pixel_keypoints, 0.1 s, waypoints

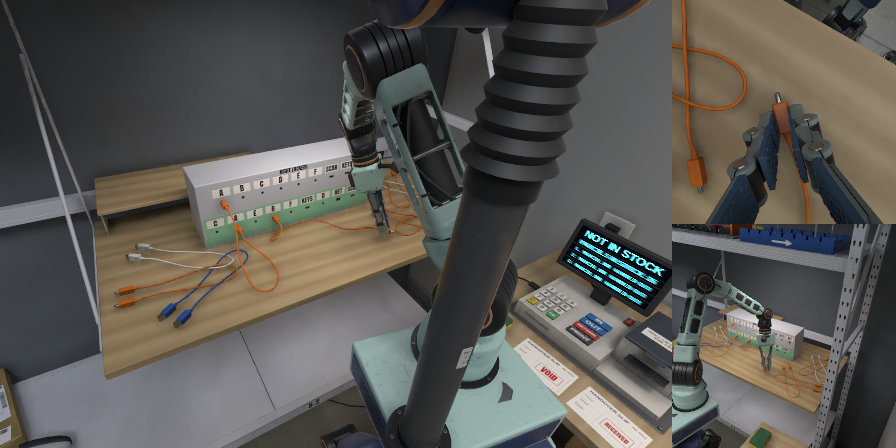R 126 2 971, 29 84 46, -25 53 -81, 12. Camera 583, 4 -83 -56

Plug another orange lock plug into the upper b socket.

R513429460526484471527489480
